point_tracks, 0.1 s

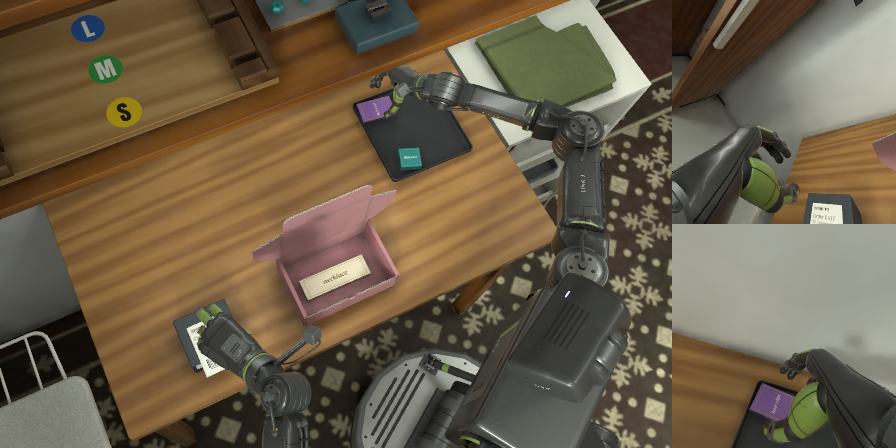R 113 -309 1684, -44 41 80, -32 -91 28, 68, tips 15 5 124, 24 88 126, 6 88 125, -10 40 66, -22 39 59. L -211 181 1258, -35 -6 94, 69 66 30, 36, tips 15 -21 124, 24 -72 125, 6 -73 125, -10 -40 66, -21 -39 59. Base. Camera 1526, 6 -37 -93
0: (406.7, 68.7, 1.588)
1: (387.1, 112.7, 1.672)
2: (375.0, 82.1, 1.697)
3: (0.015, 0.005, 0.124)
4: (0.024, 0.088, 0.126)
5: (0.006, 0.088, 0.125)
6: (-0.010, 0.040, 0.066)
7: (-0.022, 0.039, 0.059)
10: (233.6, 336.0, 1.145)
11: (231.4, 331.3, 1.266)
12: (208.6, 312.4, 1.249)
13: (0.015, -0.021, 0.124)
14: (0.024, -0.072, 0.125)
15: (0.006, -0.073, 0.125)
16: (-0.010, -0.040, 0.066)
17: (-0.021, -0.039, 0.059)
base: (0.000, 0.000, 0.000)

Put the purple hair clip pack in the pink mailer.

0: (402.9, 72.2, 1.616)
1: (383.5, 115.2, 1.700)
2: (372.0, 84.8, 1.724)
7: (-0.021, 0.039, 0.060)
10: (233.5, 336.0, 1.145)
11: (231.3, 331.2, 1.266)
12: (208.7, 312.5, 1.249)
13: (0.015, -0.022, 0.124)
14: (0.024, -0.073, 0.125)
